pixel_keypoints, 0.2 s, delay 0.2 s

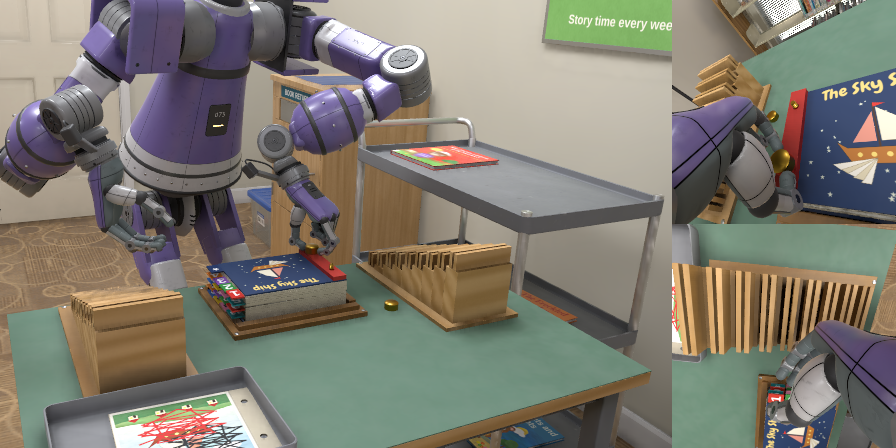R -272 13 1069, 89 45 10, -46 84 30, 28, tips 15 26 125, 21 68 126, 4 69 125, -12 69 121. L -44 57 1314, -4 95 31, -84 -20 51, 15, tips 18 -25 107, 18 -67 108, 6 -44 63, -10 -42 56. Base. Camera 538, 4 -95 -31

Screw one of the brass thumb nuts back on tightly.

R254459500331490499318532501t500500500i500500500m500500500r500499500 L477453501465545489485541514t499502500i499497500m500502507r500502506
